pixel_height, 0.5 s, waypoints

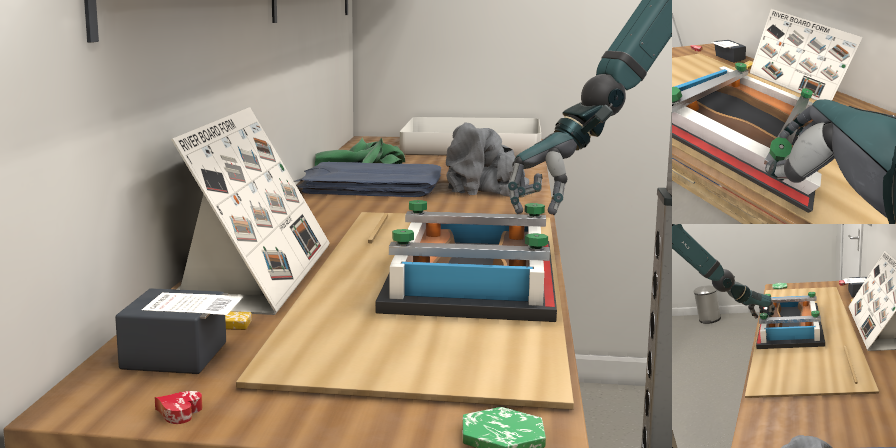R 337 349 1605, -7 90 -44, -99 0 16, 25, tips 14 20 124, 16 75 126, 7 44 65. Base. Camera 462, 0 23 97, 100 1 0

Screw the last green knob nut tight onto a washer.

R534205112511490500502t501497500i499501500m499500509 B500500500
